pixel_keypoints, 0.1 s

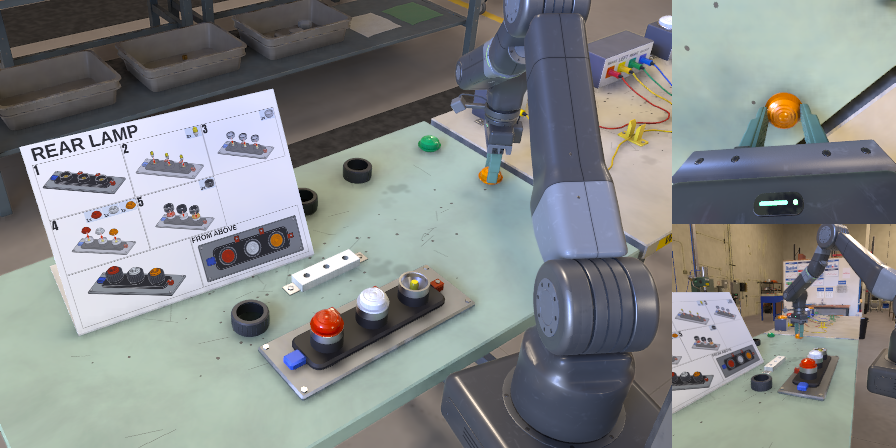R 324 -111 1529, -2 80 60, 10 -59 80, 40. Base. Camera 1700, 2 -80 -60

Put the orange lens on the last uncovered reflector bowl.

R663338497655426499653405496
